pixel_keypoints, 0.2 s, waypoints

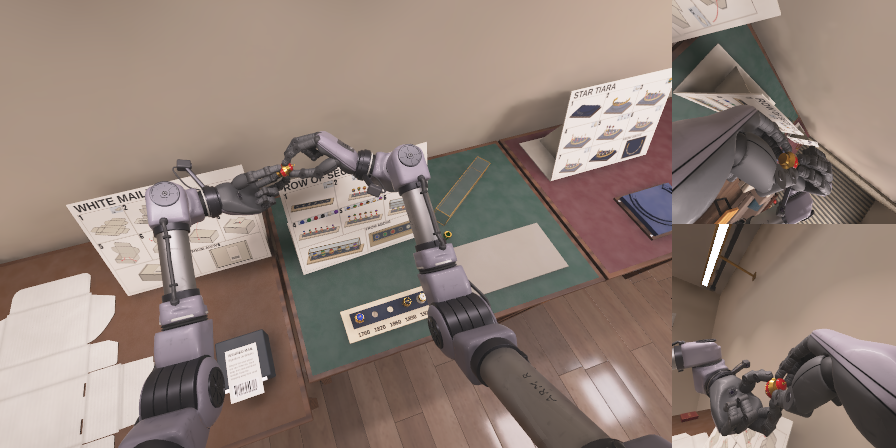R -94 -122 646, -91 34 25, -41 -81 -41, 12, tips 14 32 124, 22 60 125, 5 59 125, -12 43 56, -28 40 51. L -120 -111 651, 89 -42 -20, -26 -8 -96, 21, tips 16 -29 124, 22 -65 125, 5 -65 125, -12 -41 58, -27 -39 53. Base. Head -17 60. Camera 877, 0 -50 -87

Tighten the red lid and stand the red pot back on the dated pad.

R507379500458419497453407504t503510497i500493498m500497498r500499501l500500500 L397458500441418511445422489t499495499i500505499m500502499r500500500l500500500 B500500500
